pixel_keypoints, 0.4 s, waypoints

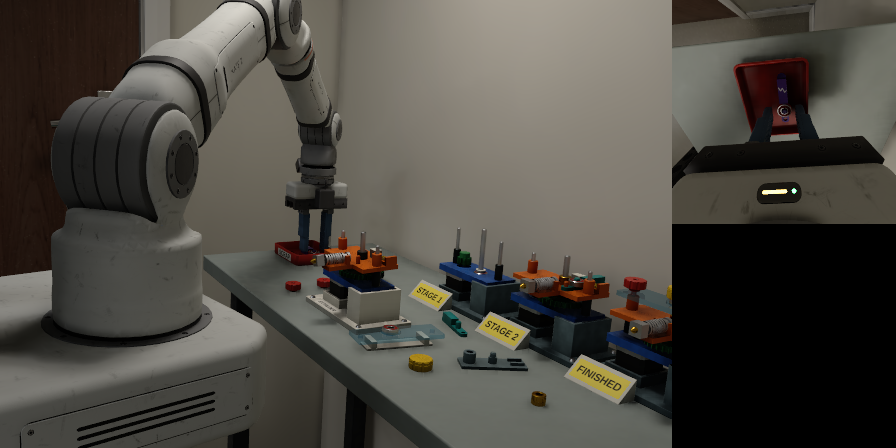R -43 40 1395, -6 98 19, 88 -4 47, 32. Base. Camera 349, 5 -98 -20

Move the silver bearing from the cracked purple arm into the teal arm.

R479446501464537502488535502
